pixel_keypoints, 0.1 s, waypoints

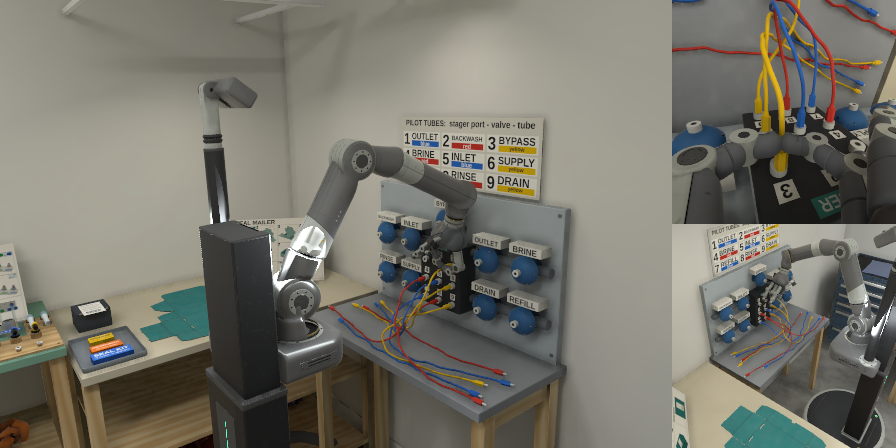R 348 146 1750, -9 84 53, -55 -48 68, 0, tips 0 -14 157, 30 103 173, 0 5 160, -30 94 176. Base. Camera 810, -4 -97 -23

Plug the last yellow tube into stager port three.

R614522503609569502603563505t500512493i500505497m500478485r500500500 B500500500
